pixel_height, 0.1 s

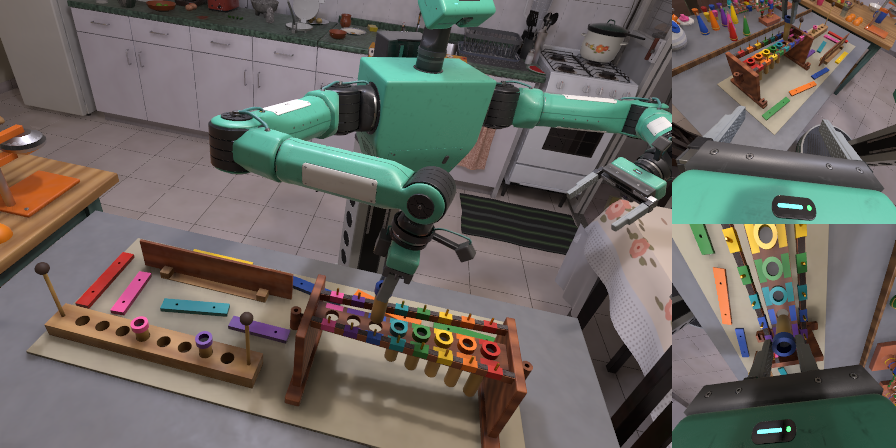R 142 533 532, -14 99 3, -22 0 -98, 33. L 602 454 733, -76 59 -29, -36 0 93, 110. Base. Camera 811, 6 60 80, 100 -10 0

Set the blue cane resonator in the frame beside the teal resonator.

R384291265500500499494 L593207357500500500500 B500500500
